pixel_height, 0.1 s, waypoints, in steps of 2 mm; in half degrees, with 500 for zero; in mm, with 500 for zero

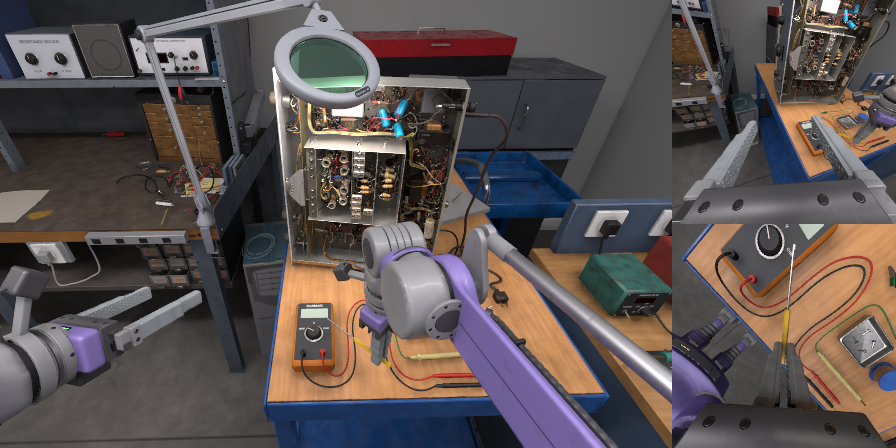R 76 535 356, 0 100 0, 68 0 74, 6. L -233 358 326, 35 37 86, 93 -21 -28, 80. Camera 1533, 0 58 81, 100 0 0

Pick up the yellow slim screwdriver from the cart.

R380373477500539500494
